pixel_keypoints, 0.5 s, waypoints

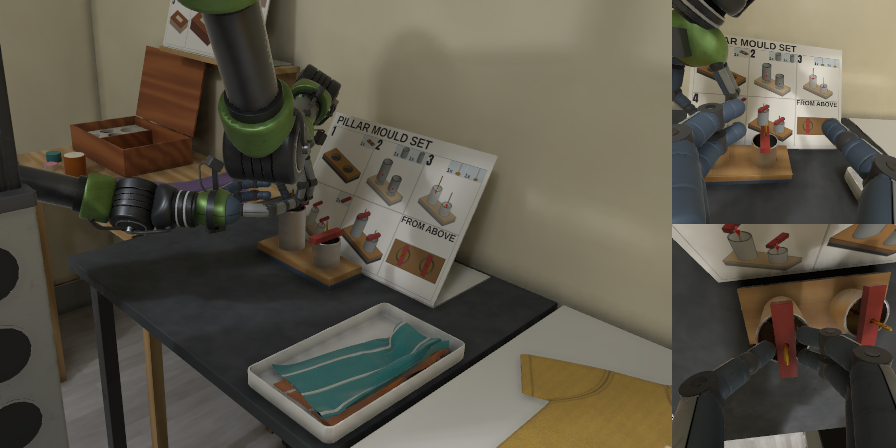R -90 -54 1314, -1 94 35, 70 26 -67, 18, tips 0 -16 144, 12 19 145, -12 19 146. L -105 -48 1127, 80 -18 58, 60 31 -74, 69, tips 0 44 145, 12 -42 147, -12 -42 147. Base. Camera 1394, 5 -92 -39

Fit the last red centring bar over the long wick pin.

R456316477442400491470412466t500474502i500523501m500523501 L372464489450457487421435491t500500500i500500500m500500500
